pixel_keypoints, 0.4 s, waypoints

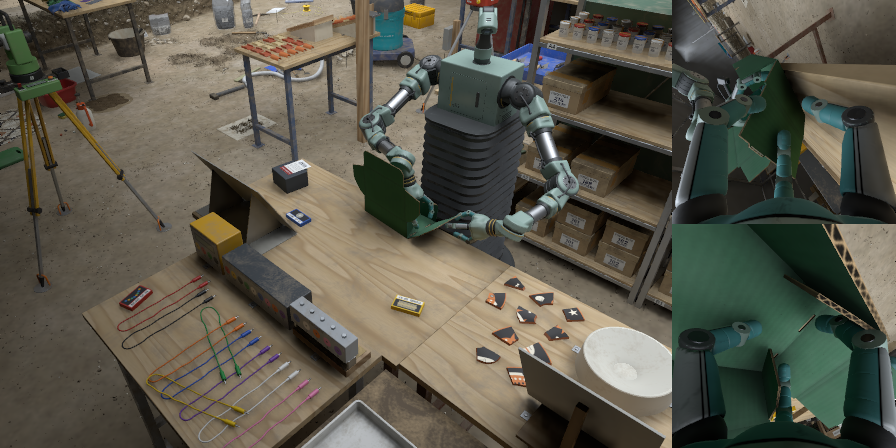R 313 -16 2047, 29 89 36, 67 8 -74, 73, tips 0 -36 143, 40 25 147, -43 25 146. L 430 8 1948, -65 -3 76, 33 89 32, 48, tips 0 32 147, 28 -16 147, -28 -16 147. Base. Camera 2030, -4 -80 -60

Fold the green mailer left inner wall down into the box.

R578450495575491497597493492t500485504i504501500m500500500 L645503500619516501614487499t500500500i500500500m500500500
